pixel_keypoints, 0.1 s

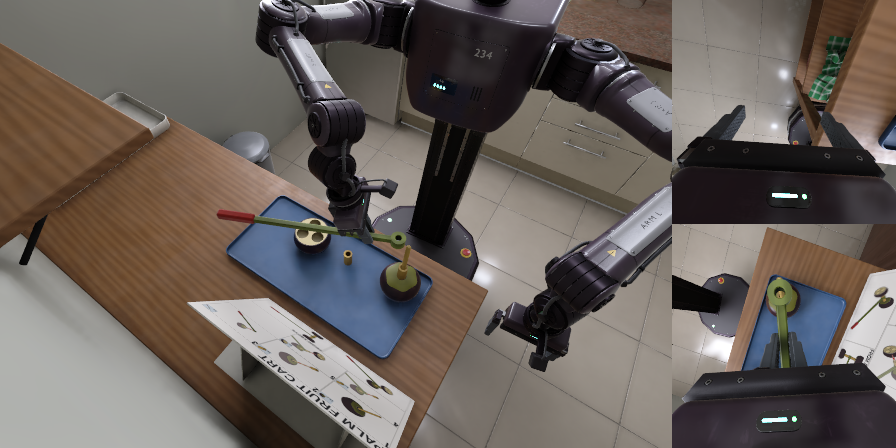R 68 22 791, 36 59 72, -20 80 -56, 13. L 394 260 808, 3 58 82, -86 -40 31, 110. Base. Camera 881, -3 -58 -82

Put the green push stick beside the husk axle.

R523464499541512495539523504 L702648500649654500709698500 B500500500
